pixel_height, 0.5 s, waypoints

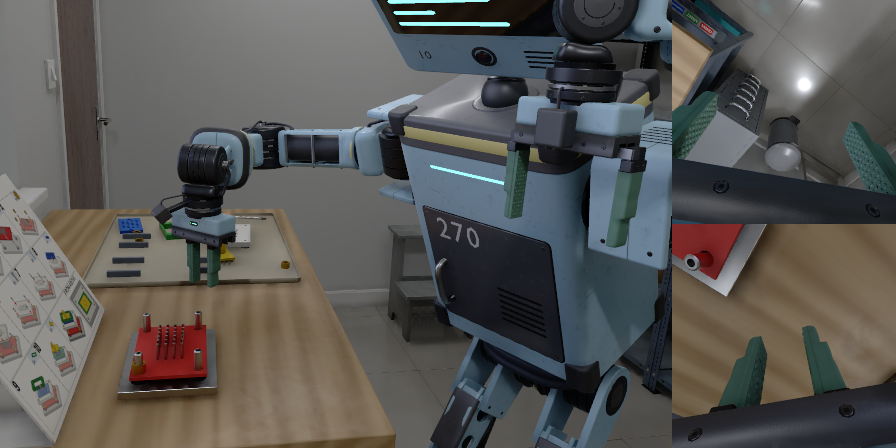R -222 403 1070, 0 100 0, -86 0 51, 33. L 241 154 623, 0 100 0, 60 0 -80, 110. Base. Camera 491, 1 26 96, 100 -5 0

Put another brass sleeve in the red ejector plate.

R236250080500564499500 L561218338
